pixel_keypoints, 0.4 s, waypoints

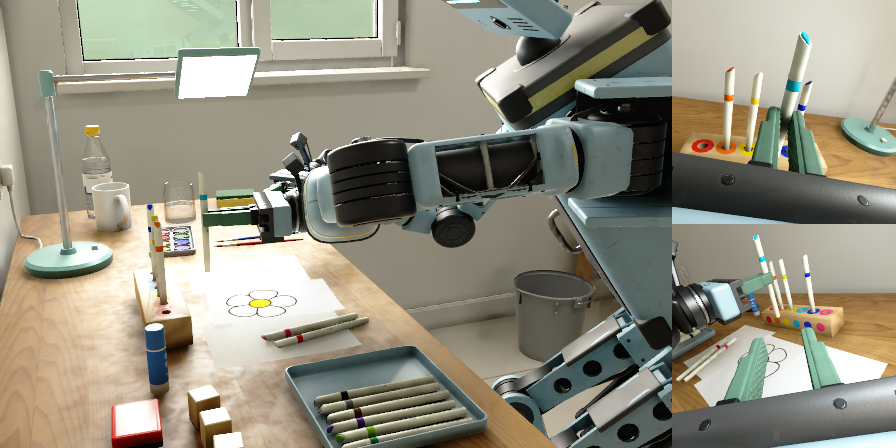R -118 -45 1290, -49 31 -81, -87 -13 48, 34. L -197 -9 1089, -98 8 -20, -21 -26 94, 10. Base. Camera 461, -1 -96 -29

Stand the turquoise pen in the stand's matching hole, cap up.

R469437500 L419488492342496488343501497 B500500500
